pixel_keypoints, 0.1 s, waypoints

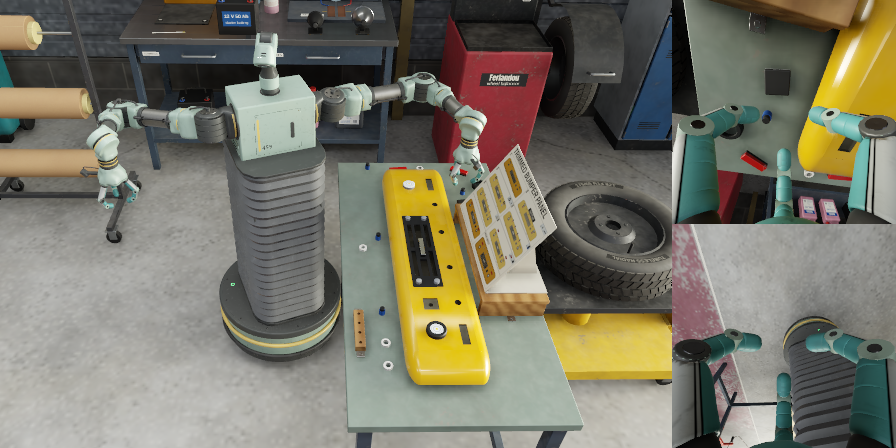R -737 -78 2001, -2 76 65, 52 -55 66, 54, tips 0 -35 136, 30 17 136, -30 17 136. L 467 -168 2182, -2 76 65, -72 44 -54, 62, tips 0 39 141, 34 -19 142, -34 -19 141. Base. Camera 1382, 2 -76 -65

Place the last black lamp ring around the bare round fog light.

R276422500277472501291458498t500499500i500500500m500500500 L642386528631431528643420525t500500500i500500500m500500500 B500500500
